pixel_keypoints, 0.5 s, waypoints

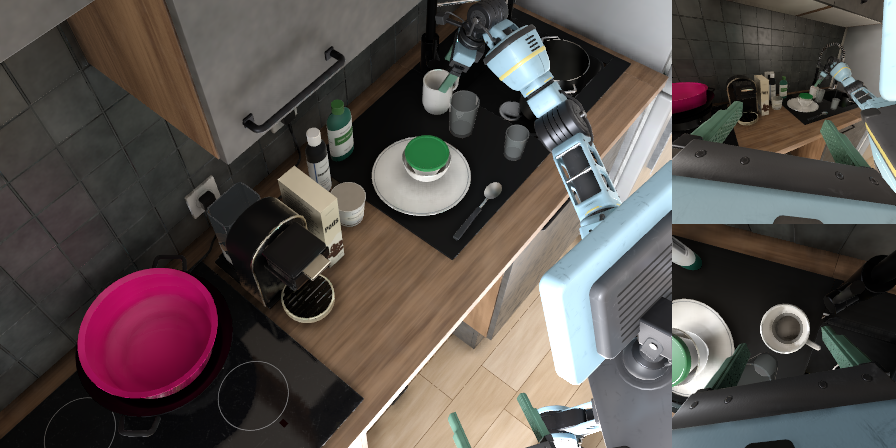R 281 -384 1729, -30 44 84, 23 -83 51, 101. L 240 294 1069, -30 -75 59, 95 -19 24, 110. Camera 1391, -7 -54 -84

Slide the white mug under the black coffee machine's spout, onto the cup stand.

R624240519599310519608260518 L687875500
